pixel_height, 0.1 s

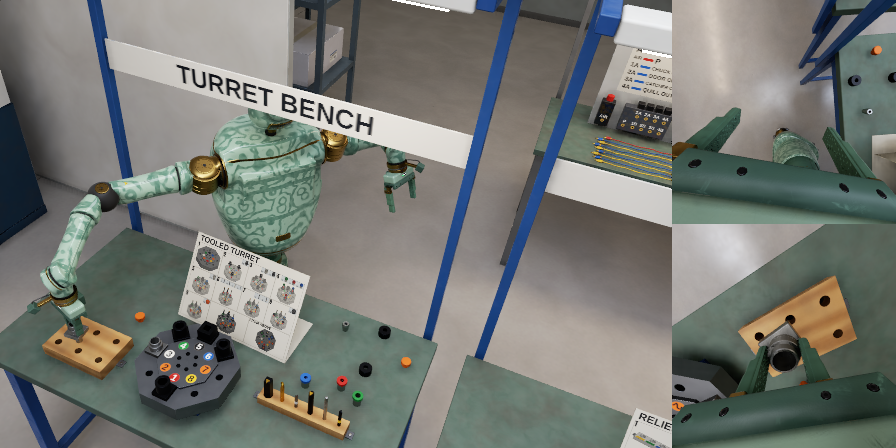R -680 1352 1132, -1 100 1, -77 -2 64, 40. L 315 1181 1615, 25 94 -21, -67 1 -74, 110. Base. Camera 1511, 4 63 78, 100 -7 0

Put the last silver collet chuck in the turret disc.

R077322188500490500490 L402201330500500500500 B500500500
